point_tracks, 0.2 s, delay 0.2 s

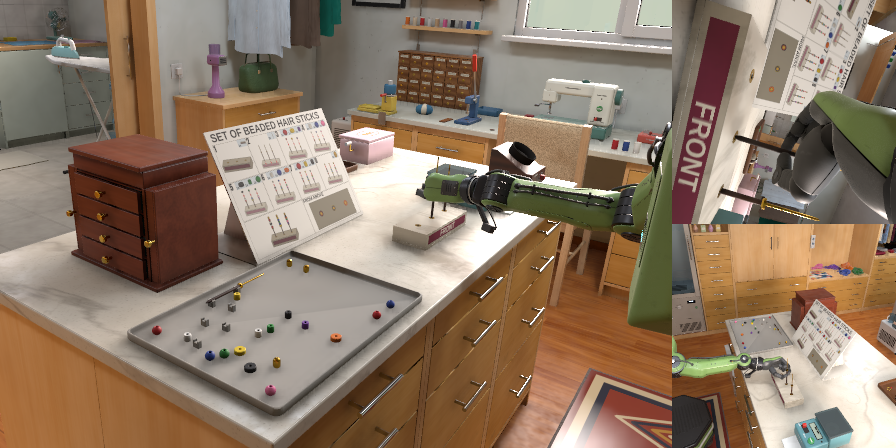R 237 -76 1474, -4 -5 100, -99 -13 -5, 0, tips 18 37 106, 19 53 108, 7 45 65, -10 42 58. Base. Camera 551, 4 -93 -36
0: (442.3, 192.0, 1.354)
1: (435.5, 192.7, 1.475)
2: (427.5, 191.6, 1.474)
3: (0.018, 0.037, 0.106)
4: (0.019, 0.053, 0.108)
5: (0.007, 0.045, 0.065)
6: (-0.010, 0.042, 0.058)
base: (0.000, 0.000, 0.000)

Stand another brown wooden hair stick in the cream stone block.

0: (442.6, 193.1, 1.355)
1: (435.8, 193.7, 1.475)
2: (427.8, 192.7, 1.474)
3: (0.018, 0.039, 0.104)
4: (0.020, 0.050, 0.106)
6: (-0.010, 0.042, 0.057)
